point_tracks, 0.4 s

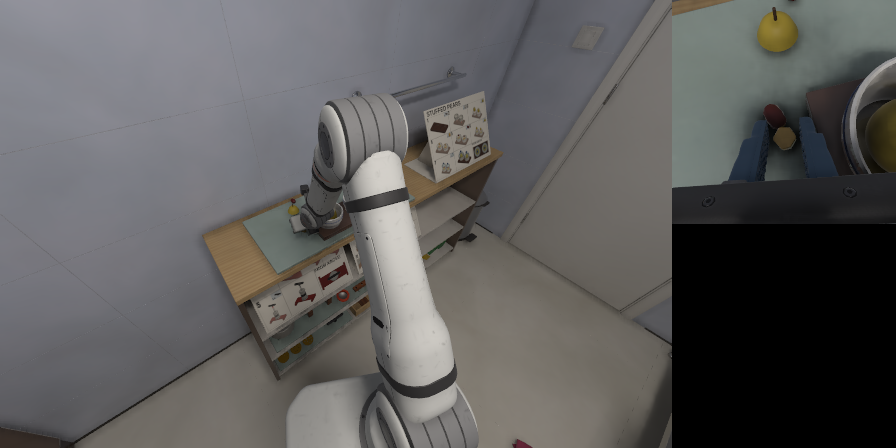R -110 6 901, -28 18 94, 90 -31 32, 26. Camera 1472, 0 -71 -70
0: (309.5, 217.9, 0.787)
1: (296.7, 226.8, 0.893)
2: (309.2, 222.7, 0.908)

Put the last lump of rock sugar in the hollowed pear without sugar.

0: (309.6, 218.0, 0.787)
1: (297.8, 226.6, 0.894)
2: (308.3, 223.1, 0.906)
